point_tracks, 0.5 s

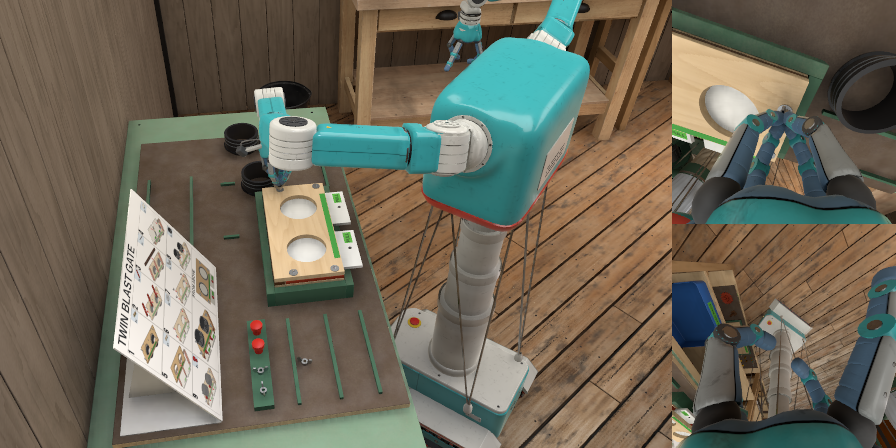R 388 -498 1957, -2 75 66, 77 44 -47, 27, tips 0 -20 111, 96 0 108, 0 21 111, -95 0 110. L -148 -115 1657, 5 83 56, -95 -14 30, 0, tips 0 7 125, 8 0 124, 0 -7 124, -8 0 125. Base. Camera 1135, 2 -75 -67
0: (468.3, 22.5, 1.878)
1: (455.4, 57.6, 1.968)
2: (468.7, 62.5, 1.946)
3: (0.000, -0.020, 0.111)
4: (0.096, 0.000, 0.108)
5: (0.000, 0.021, 0.111)
6: (-0.095, 0.000, 0.110)
10: (273.0, 136.6, 1.590)
11: (274.4, 178.1, 1.660)
12: (281.5, 179.0, 1.654)
13: (0.000, 0.007, 0.125)
14: (0.008, 0.000, 0.124)
15: (0.000, -0.007, 0.124)
16: (-0.008, 0.000, 0.125)
base: (0.000, 0.000, 0.000)

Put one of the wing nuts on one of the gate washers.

0: (468.2, 22.5, 1.878)
1: (455.4, 57.6, 1.968)
2: (468.7, 62.5, 1.946)
3: (0.000, -0.021, 0.111)
4: (0.096, 0.000, 0.109)
5: (0.000, 0.020, 0.111)
6: (-0.097, 0.000, 0.108)
10: (252.4, 136.7, 1.575)
11: (254.7, 178.5, 1.645)
12: (261.8, 179.4, 1.639)
13: (0.000, -0.001, 0.121)
14: (0.001, 0.000, 0.120)
15: (0.000, 0.001, 0.121)
16: (0.002, 0.000, 0.120)
